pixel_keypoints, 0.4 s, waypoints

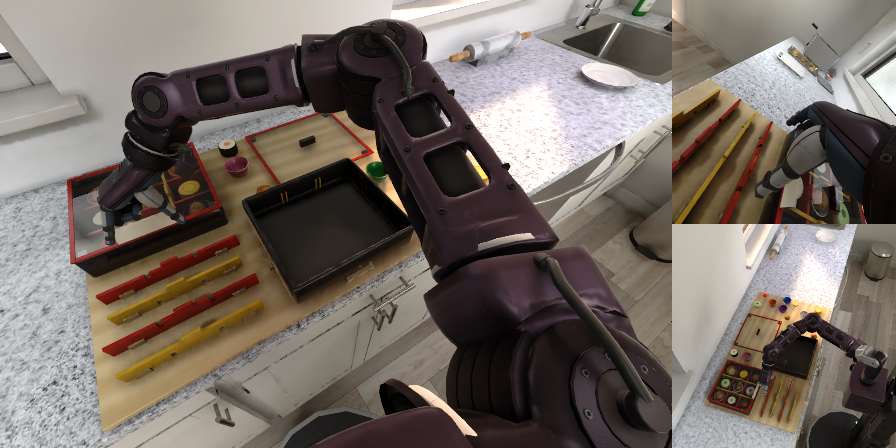R -293 8 460, -3 69 72, -88 32 -35, 61, tips 13 -11 103, 13 89 104, 5 36 63, -8 33 56, -18 33 50. Base. Camera 1419, 0 -62 -79

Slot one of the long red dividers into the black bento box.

R256415476334488496276522497t500500500i500500500m500500500r500500499l499500500 B500500500
